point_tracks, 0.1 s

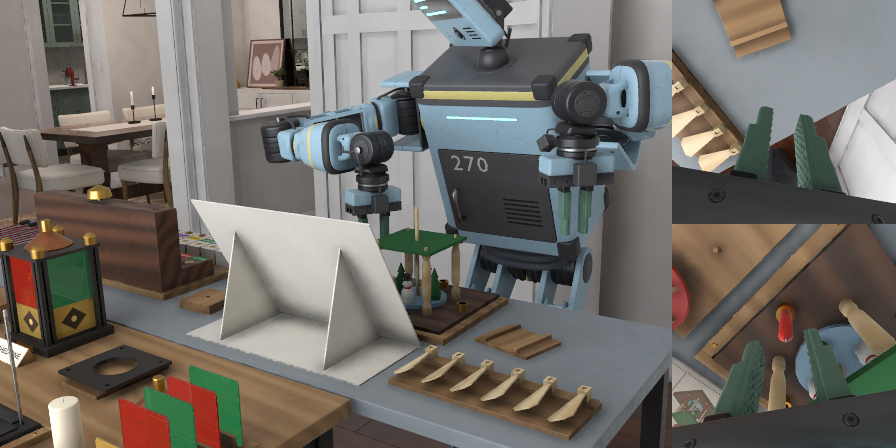R 82 44 1617, 4 97 23, 93 -12 34, 34. L 401 4 1268, 4 97 24, 99 -7 10, 20. Base. Camera 551, -4 -97 -24
0: (372.0, 188.5, 1.589)
1: (361.8, 244.9, 1.608)
2: (384.7, 241.8, 1.626)
10: (575.5, 154.8, 1.240)
11: (584.3, 224.7, 1.270)
12: (561.6, 226.3, 1.266)
base: (0.000, 0.000, 0.000)

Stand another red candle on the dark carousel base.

0: (364.0, 180.4, 1.612)
1: (353.6, 235.8, 1.634)
2: (377.2, 233.4, 1.647)
10: (575.4, 154.9, 1.240)
11: (584.2, 224.8, 1.270)
12: (561.6, 226.4, 1.266)
